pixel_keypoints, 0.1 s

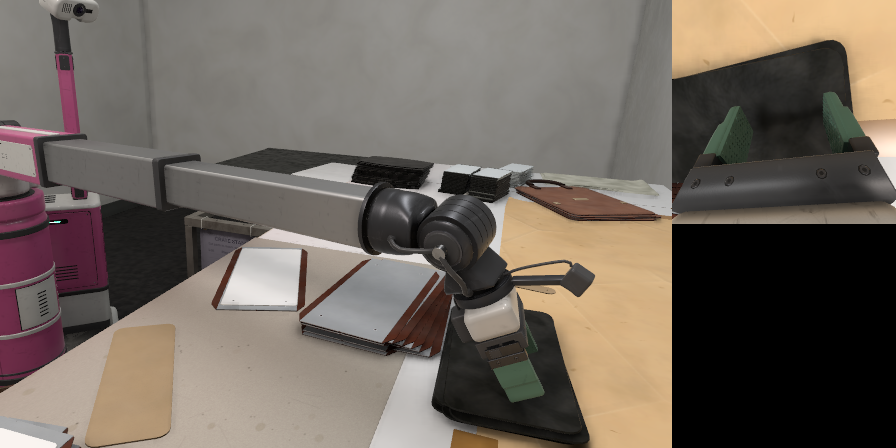R 222 170 596, 46 87 18, -28 33 -90, 75. Camera 377, 4 -95 -29

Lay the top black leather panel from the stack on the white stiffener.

R642585499682679499686750499
